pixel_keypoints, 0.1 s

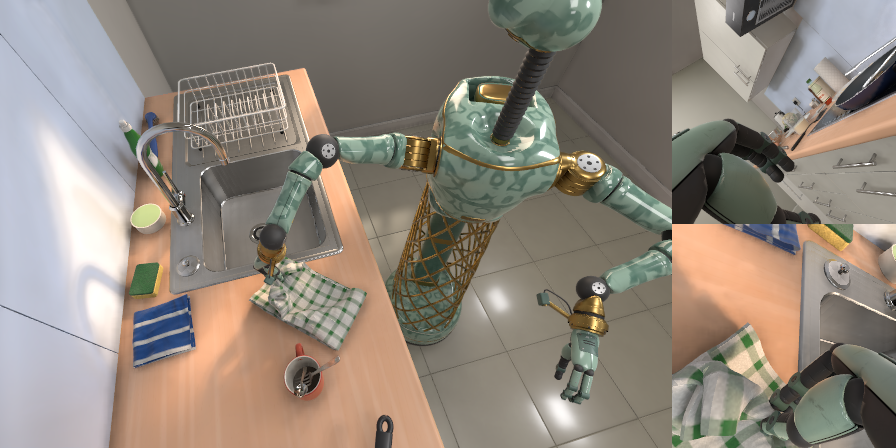R -152 141 880, 39 62 68, -85 -5 53, 0, tips 12 32 105, 18 42 105, 6 44 105. L 456 323 675, -18 90 39, 27 -34 90, 40, tips 13 -13 105, 18 -66 105, 4 -66 105. Camera 1771, -4 -56 -83

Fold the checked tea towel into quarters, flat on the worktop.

R415542510443579509437578509t505533482i496478488m499491495 L753669500720719504731758496t500500500i500500500m500500500
